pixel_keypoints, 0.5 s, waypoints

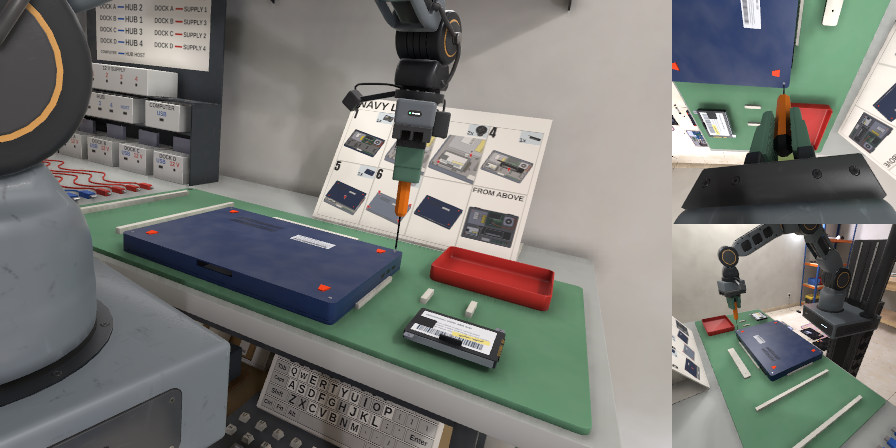R 107 -77 671, -11 96 27, 22 -24 94, 18. Base. Camera 257, 12 -96 -27

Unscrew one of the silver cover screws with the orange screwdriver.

R583298503561420526579422480 B500500500
